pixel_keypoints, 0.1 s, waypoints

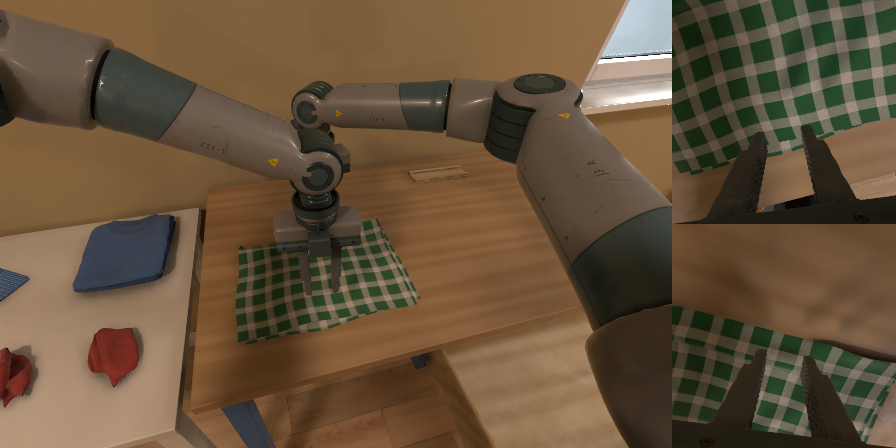R -39 -18 732, -1 76 65, 92 -24 30, 37. L -26 114 580, 2 76 65, 99 -9 8, 37. Base. Head -14 41. Camera 1385, 0 -75 -66

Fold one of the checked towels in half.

R475428493464496499491489494 L495535487511597496479607485 B500500500 E495502
